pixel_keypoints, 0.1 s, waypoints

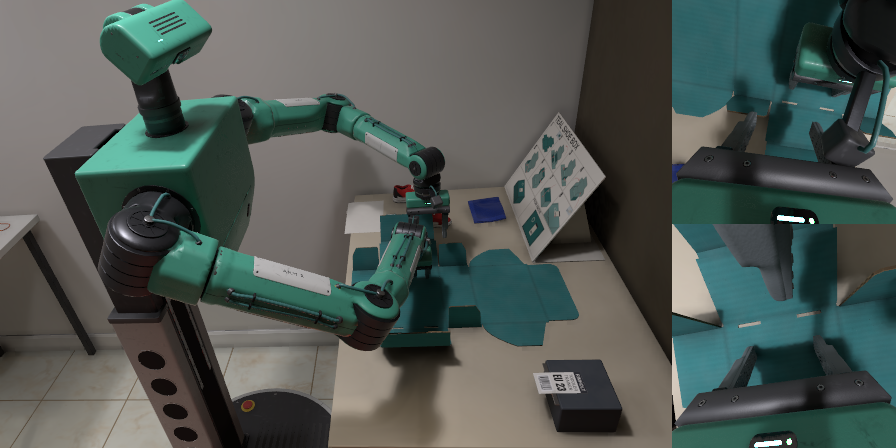R 207 141 1421, 14 52 85, 99 -6 -13, 80. L 253 26 1396, 11 86 49, -99 6 12, 74. Base. Camera 940, -12 -83 -55

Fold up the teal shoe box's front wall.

R572547504555578504591576504 L571454507557513506588511507 B500500500
